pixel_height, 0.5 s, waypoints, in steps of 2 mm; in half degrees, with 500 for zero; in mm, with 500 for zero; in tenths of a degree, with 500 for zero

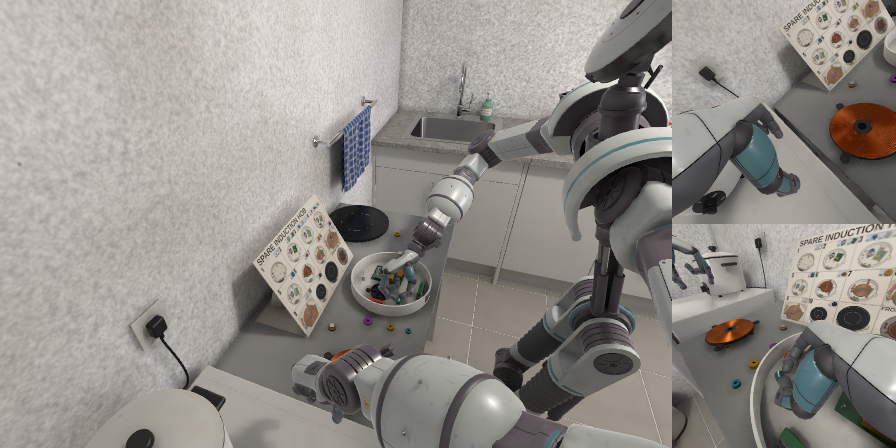R 164 888 857, -3 78 -62, -100 -8 -5, 1, tips 24 41 134, 27 70 136, 9 55 81. L -67 747 433, -1 100 0, 77 1 -63, 50, tips 21 -10 153, 21 -106 155, 8 -54 93. Base. Camera 1702, -2 56 83, 100 4 0

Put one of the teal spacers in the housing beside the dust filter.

R396300404500500500499t500504499i501496498m500499500 L318400477500501499499t500500500i500500500m500500499 B499500500
